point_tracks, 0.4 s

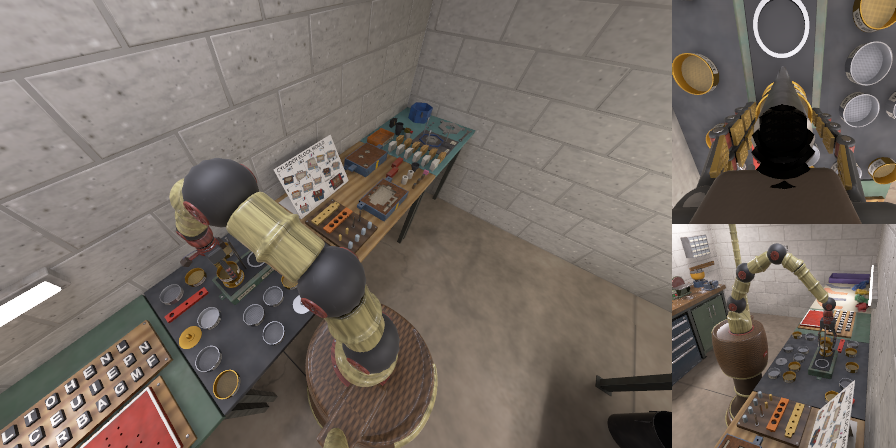R -439 182 900, 0 62 78, 77 50 -40, 78. Base. Camera 961, 1 -62 -79
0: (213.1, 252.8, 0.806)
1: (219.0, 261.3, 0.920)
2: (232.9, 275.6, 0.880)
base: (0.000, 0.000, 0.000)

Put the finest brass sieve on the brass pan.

0: (213.8, 253.5, 0.810)
1: (220.2, 262.6, 0.922)
2: (232.8, 275.5, 0.886)
